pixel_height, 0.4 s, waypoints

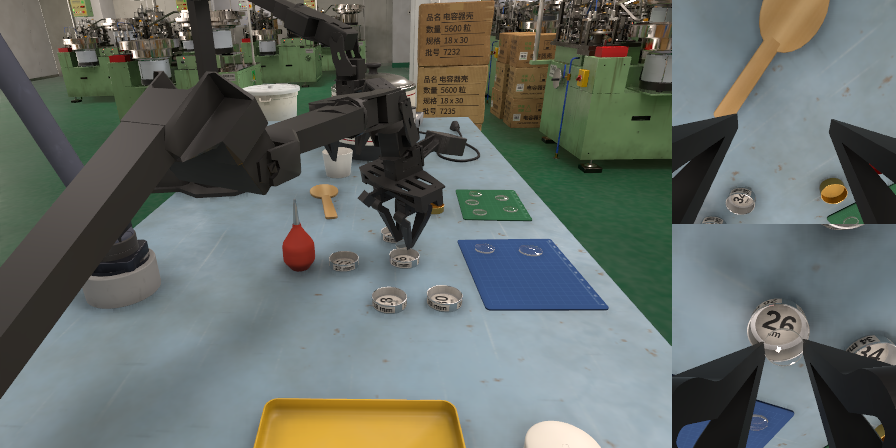R 92 301 625, 16 98 10, -48 -2 88, 25. L 13 234 876, 0 100 0, 76 0 66, 60. Camera 340, -2 40 92, 100 4 0

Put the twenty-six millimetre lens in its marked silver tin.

R406251016498500501490 L346151106500500500500
